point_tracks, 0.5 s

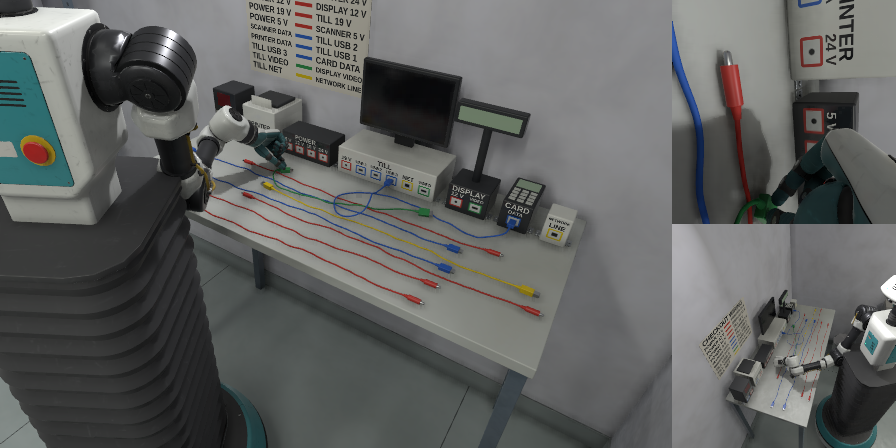R -160 -178 1377, 62 71 33, 17 -54 83, 0, tips 14 37 124, 17 54 125, 6 44 71, -10 40 63, -21 40 57. Base. Camera 695, 3 -81 -59
0: (254.3, 132.2, 1.337)
1: (280.7, 164.8, 1.368)
2: (282.5, 161.9, 1.385)
3: (0.014, 0.037, 0.124)
4: (0.017, 0.054, 0.125)
5: (0.006, 0.044, 0.071)
6: (-0.010, 0.040, 0.063)
7: (-0.021, 0.040, 0.057)
base: (0.000, 0.000, 0.000)

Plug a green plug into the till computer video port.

0: (255.5, 132.6, 1.339)
1: (281.4, 165.5, 1.367)
2: (283.1, 163.1, 1.384)
3: (0.016, 0.042, 0.123)
4: (0.017, 0.051, 0.124)
5: (0.006, 0.044, 0.068)
6: (-0.010, 0.041, 0.061)
7: (-0.021, 0.040, 0.056)
